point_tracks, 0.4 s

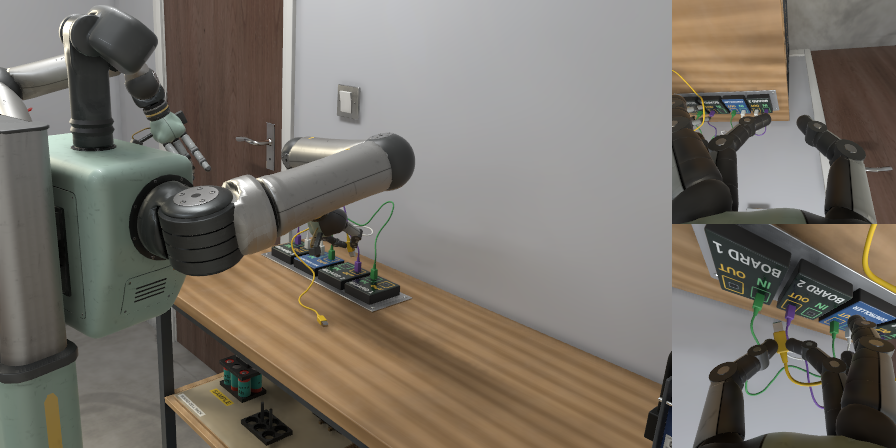R 25 46 1586, 43 51 75, -88 5 47, 8, tips 0 -16 144, 23 78 145, 0 9 146, -23 78 145. L -375 -143 1679, 34 80 49, -52 -28 81, 29, tips 0 24 145, 23 -102 129, 0 -23 146, -23 -99 132. Base. Camera 1427, 4 -95 -30
0: (323.4, 216.3, 1.496)
1: (350.9, 242.2, 1.579)
2: (340.6, 242.6, 1.592)
3: (0.000, -0.016, 0.144)
4: (0.023, 0.078, 0.145)
5: (0.000, 0.009, 0.146)
6: (-0.023, 0.078, 0.145)
10: (163.6, 124.1, 1.620)
11: (182.4, 163.9, 1.699)
12: (189.1, 168.0, 1.659)
13: (0.000, 0.024, 0.145)
14: (0.023, -0.102, 0.129)
15: (0.000, -0.023, 0.146)
16: (-0.023, -0.099, 0.132)
base: (0.000, 0.000, 0.000)

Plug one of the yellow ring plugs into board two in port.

0: (319.0, 218.6, 1.561)
1: (345.1, 244.6, 1.643)
2: (339.7, 241.5, 1.656)
3: (0.000, 0.019, 0.121)
4: (0.023, 0.077, 0.146)
5: (0.000, -0.038, 0.105)
6: (-0.023, 0.079, 0.145)
10: (163.6, 124.0, 1.619)
11: (182.4, 163.7, 1.699)
12: (189.1, 167.9, 1.659)
14: (0.023, -0.101, 0.130)
15: (0.000, -0.022, 0.147)
16: (-0.023, -0.103, 0.128)
